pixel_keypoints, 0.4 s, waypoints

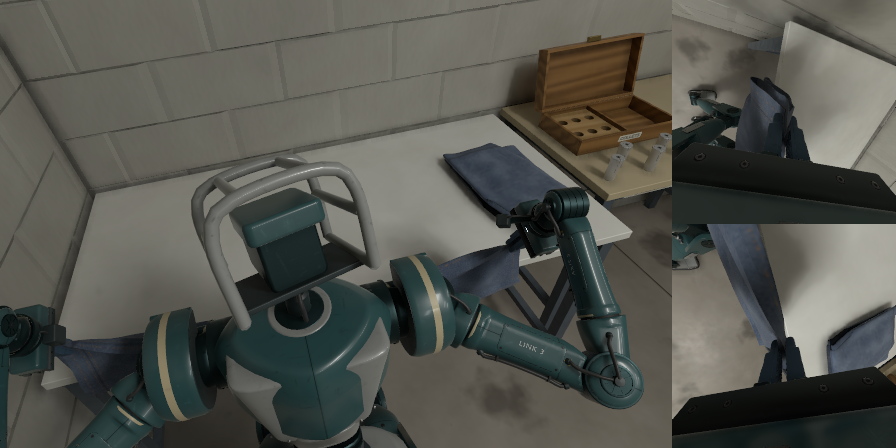R 409 48 949, -6 40 91, -25 -89 37, 7. L -533 242 808, -4 41 91, -25 -89 39, 7. Base. Camera 1673, -7 -74 -67

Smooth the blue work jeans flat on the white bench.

R693506543674551531669539530 L205671553240690537239705537 B500500500
